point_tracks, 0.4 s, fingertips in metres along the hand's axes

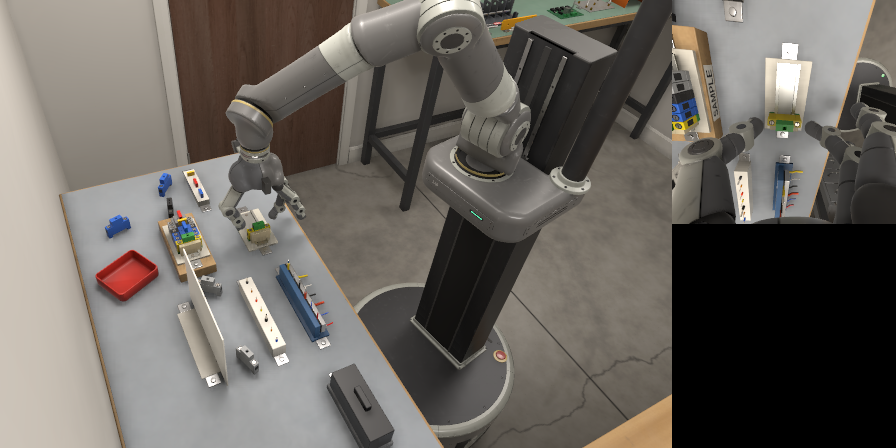R -179 -17 1232, -8 71 70, 87 -29 40, 56, tips 0 -40 175, 30 95 175, 0 39 177, -30 96 175. Camera 1831, 9 -71 -70
0: (254.7, 174.5, 1.148)
1: (239.9, 220.3, 1.217)
2: (271.3, 210.6, 1.247)
3 thumb: (0.000, -0.040, 0.175)
4 index: (0.030, 0.095, 0.175)
5 middle: (0.000, 0.039, 0.177)
6 ring: (-0.030, 0.096, 0.175)

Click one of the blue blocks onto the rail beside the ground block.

0: (224.1, 147.6, 1.162)
1: (213.3, 198.2, 1.222)
2: (240.7, 182.2, 1.269)
3 thumb: (0.000, -0.043, 0.176)
4 index: (0.030, 0.122, 0.159)
5 middle: (0.000, 0.041, 0.178)
6 ring: (-0.030, 0.123, 0.158)
